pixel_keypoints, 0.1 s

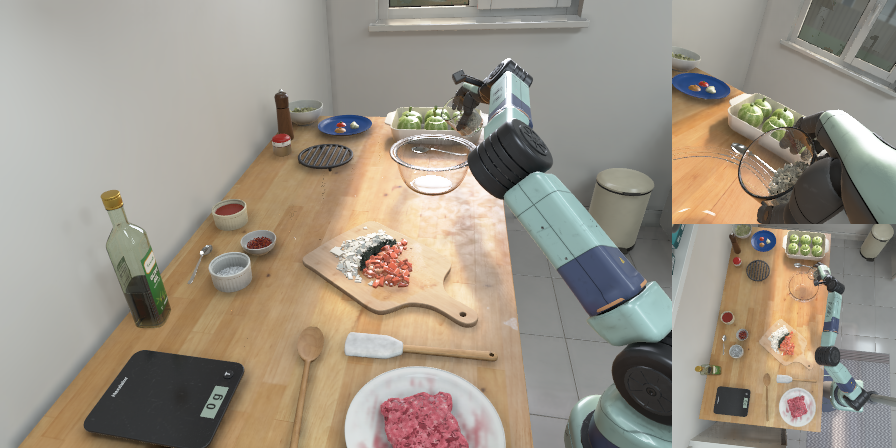R 329 -291 1313, -23 58 78, 6 -80 60, 66, tips 15 7 124, 21 87 125, 5 89 125, -12 88 122, -27 84 109. Camera 1556, -6 -84 -54

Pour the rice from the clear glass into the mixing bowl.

R637284498622352504618325496t502537493i500481498m499488498r500496500
